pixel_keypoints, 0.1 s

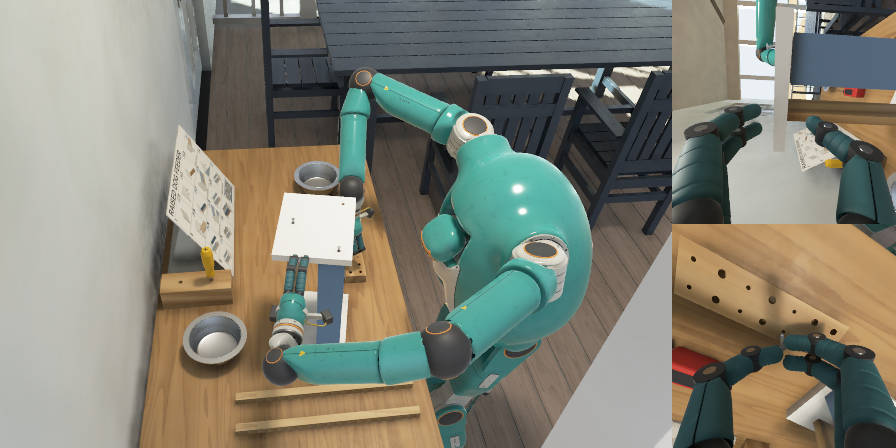R 34 77 1699, -3 73 68, 59 57 -58, 0, tips 0 -10 130, 12 8 131, -12 6 130. L -77 103 1226, 10 -68 73, -4 73 68, 49, tips 0 33 145, 12 -33 147, -12 -32 147. Base. Camera 1283, 4 -73 -68

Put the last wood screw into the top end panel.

R512485490t500502499i500498499m500500500 L455636500463584498463554502t500500500i500500500m500500500 B500500500
